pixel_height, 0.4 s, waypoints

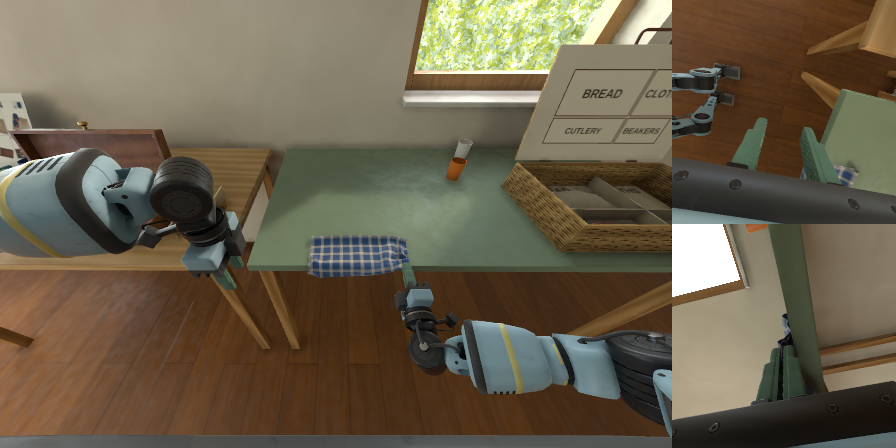R 193 516 350, 1 1 100, 0 100 -1, 2. L -209 391 253, 0 100 0, 0 0 100, 40. Base. Head 0 45. Camera 530, 0 70 71, 100 0 0

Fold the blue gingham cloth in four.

R406267019500500500501 E501500
